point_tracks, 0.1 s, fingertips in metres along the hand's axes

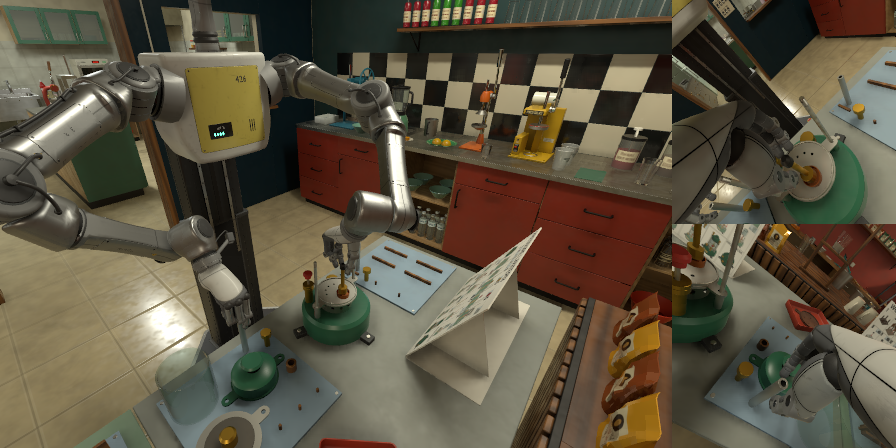R -237 233 777, 1 88 48, 74 31 -59, 15, tips 15 28 134, 17 73 135, 7 47 80, -11 43 71. L 19 107 820, 1 88 48, 57 39 -73, 27, tips 15 -29 134, 26 -73 135, 7 -72 136, -11 -43 69. Base. Camera 700, 0 -88 -48
0: (229.9, 279.3, 0.720)
1: (234.1, 314.6, 0.788)
2: (242.3, 321.7, 0.767)
3 thumb: (0.015, 0.028, 0.134)
4 index: (0.017, 0.073, 0.135)
5 middle: (0.007, 0.047, 0.080)
6 ring: (-0.011, 0.043, 0.071)
10: (342.3, 223.7, 0.762)
11: (347.6, 268.8, 0.803)
12: (337.1, 260.0, 0.837)
13 thumb: (0.015, -0.029, 0.134)
14 index: (0.026, -0.073, 0.135)
15 middle: (0.007, -0.072, 0.136)
16 ring: (-0.011, -0.043, 0.069)
base: (0.000, 0.000, 0.000)

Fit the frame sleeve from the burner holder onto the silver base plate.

0: (229.9, 279.3, 0.720)
1: (234.1, 314.7, 0.788)
2: (242.2, 321.7, 0.767)
3 thumb: (0.015, 0.029, 0.134)
4 index: (0.017, 0.073, 0.136)
5 middle: (0.006, 0.047, 0.080)
10: (342.4, 223.4, 0.764)
11: (350.1, 266.8, 0.811)
12: (334.4, 261.4, 0.832)
14 index: (0.026, -0.072, 0.135)
15 middle: (0.006, -0.072, 0.135)
16 ring: (-0.011, -0.044, 0.070)
